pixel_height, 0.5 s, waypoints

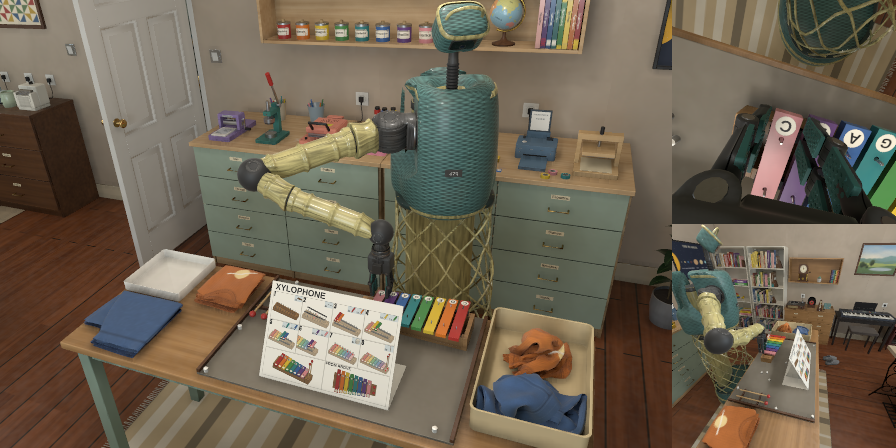R 103 1166 1642, 0 100 1, 92 0 -38, 41. Base. Camera 1266, -2 48 88, 100 5 0

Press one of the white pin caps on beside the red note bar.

R384286127500500500500 B500500500
